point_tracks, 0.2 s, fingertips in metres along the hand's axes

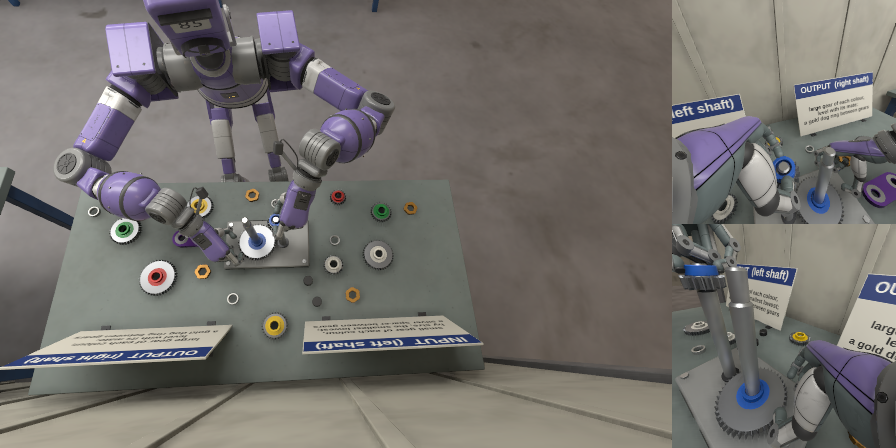R -276 64 906, 39 12 91, 43 85 -30, 29, tips 16 17 107, 16 77 108, 6 43 74, -10 40 66. L -150 -5 788, -54 30 79, -2 -94 35, 17, tips 18 -24 107, 19 -68 108, 6 -45 63, -10 -43 56. Base. Camera 944, 6 -35 -93
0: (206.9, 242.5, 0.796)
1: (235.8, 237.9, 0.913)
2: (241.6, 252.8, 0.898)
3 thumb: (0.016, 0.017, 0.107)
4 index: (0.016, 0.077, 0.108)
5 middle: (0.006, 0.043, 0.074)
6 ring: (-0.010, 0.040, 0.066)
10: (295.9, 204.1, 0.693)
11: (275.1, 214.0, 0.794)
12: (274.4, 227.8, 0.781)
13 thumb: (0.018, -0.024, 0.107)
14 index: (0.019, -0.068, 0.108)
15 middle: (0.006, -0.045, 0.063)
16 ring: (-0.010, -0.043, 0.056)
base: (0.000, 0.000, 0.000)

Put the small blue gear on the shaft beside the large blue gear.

0: (206.9, 242.4, 0.796)
1: (235.9, 237.9, 0.913)
2: (241.5, 252.7, 0.898)
3 thumb: (0.017, 0.016, 0.107)
4 index: (0.017, 0.077, 0.108)
5 middle: (0.006, 0.044, 0.074)
10: (296.4, 208.5, 0.716)
11: (276.0, 220.3, 0.814)
12: (275.5, 228.2, 0.807)
13 thumb: (0.019, -0.037, 0.102)
14 index: (0.020, -0.053, 0.101)
